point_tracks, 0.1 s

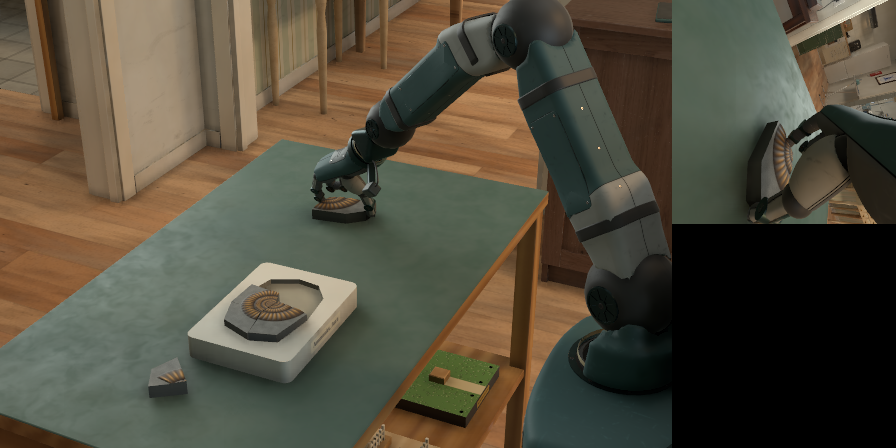R 16 -33 1887, 19 63 75, -89 -20 40, 52, tips 16 1 125, 15 92 126, 6 44 64. Base. Camera 882, -2 -88 -47
0: (330.5, 155.1, 1.797)
1: (363.8, 207.7, 1.872)
2: (325.6, 199.3, 1.901)
3: (0.016, 0.001, 0.125)
4: (0.015, 0.092, 0.126)
5: (0.006, 0.044, 0.064)
base: (0.000, 0.000, 0.000)

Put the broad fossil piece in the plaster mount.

0: (330.7, 163.1, 1.788)
1: (360.2, 206.9, 1.878)
2: (328.2, 201.9, 1.895)
3: (0.015, 0.011, 0.125)
4: (0.015, 0.081, 0.126)
5: (0.006, 0.045, 0.063)
